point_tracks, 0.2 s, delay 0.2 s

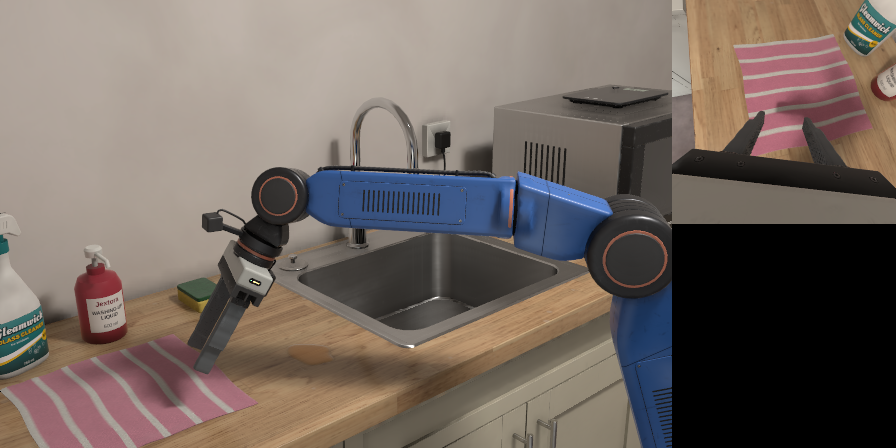R -206 195 1158, -48 87 13, -28 -29 91, 71. Camera 1524, -4 -95 -31
0: (236.3, 283.4, 1.143)
1: (203.6, 364.6, 1.117)
2: (196.4, 337.9, 1.200)

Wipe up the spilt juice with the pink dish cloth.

0: (242.1, 313.6, 1.155)
1: (209.9, 394.7, 1.129)
2: (202.3, 366.2, 1.212)
